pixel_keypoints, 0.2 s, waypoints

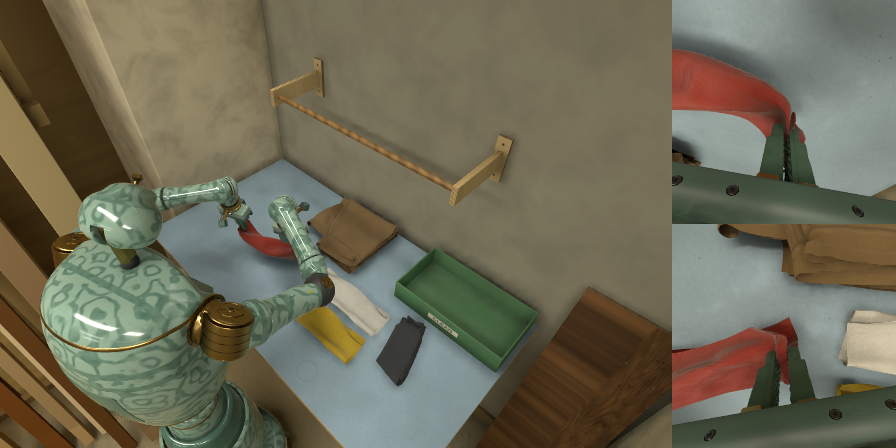R -144 71 1417, 10 56 82, 90 31 -32, 11. L -345 6 1489, 12 57 81, -90 -29 33, 4. Base. Camera 1158, -2 -71 -70

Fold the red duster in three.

R461494492465521491469524494 L404467489410494491418497489 B500500500
